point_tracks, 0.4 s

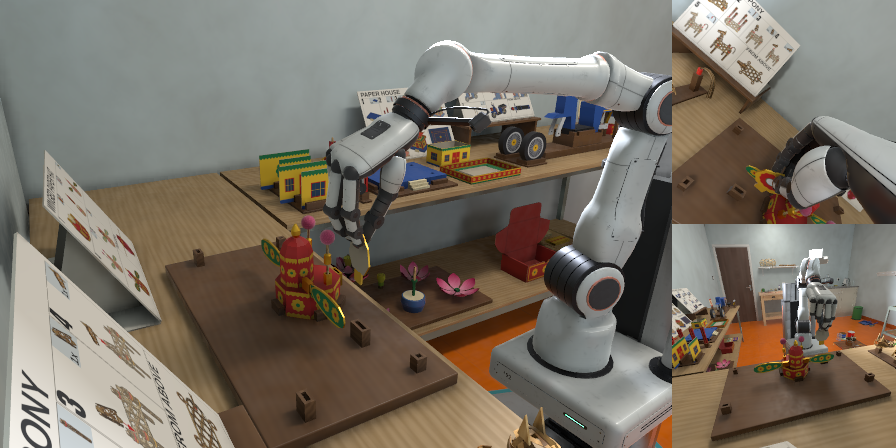R 38 14 840, -12 91 39, -86 11 -50, 0, tips 21 55 176, 33 75 177, 8 73 178, -15 61 79, -31 59 72. Base. Camera 542, 0 -93 -37
0: (369.2, 160.7, 0.793)
1: (363.8, 231.0, 0.845)
2: (353.5, 232.4, 0.835)
3: (0.021, 0.055, 0.176)
4: (0.033, 0.075, 0.177)
5: (0.008, 0.073, 0.178)
6: (-0.015, 0.061, 0.079)
7: (-0.031, 0.059, 0.072)
base: (0.000, 0.000, 0.000)

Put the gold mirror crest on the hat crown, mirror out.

0: (353.8, 126.0, 0.849)
1: (350.3, 193.6, 0.902)
2: (340.4, 194.7, 0.892)
3: (0.022, 0.072, 0.170)
4: (0.032, 0.067, 0.175)
5: (0.008, 0.064, 0.173)
7: (-0.030, 0.059, 0.072)
